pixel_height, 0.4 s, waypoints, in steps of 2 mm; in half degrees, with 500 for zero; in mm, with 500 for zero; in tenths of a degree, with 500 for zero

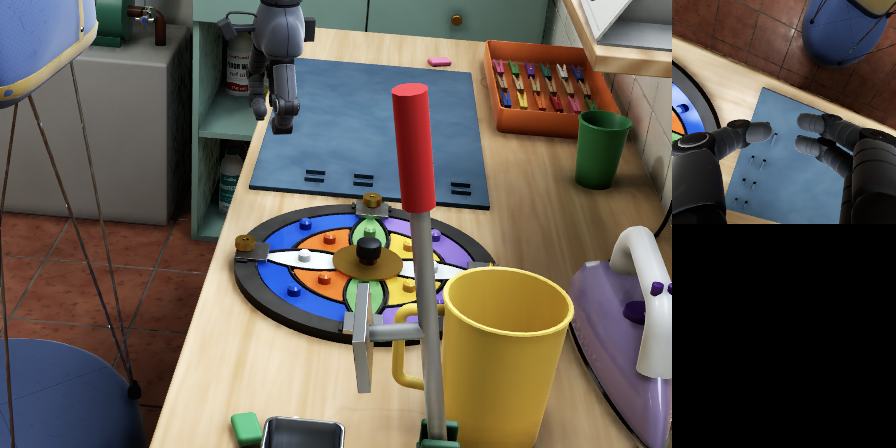R -47 599 1455, -1 100 -1, -26 0 97, 27, tips 0 -26 159, 15 24 160, -15 24 160. Base. Camera 1522, 3 46 89, 100 -7 0

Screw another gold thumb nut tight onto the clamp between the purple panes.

R280107457500423500499t500500500i500499500m500500500 B500500500
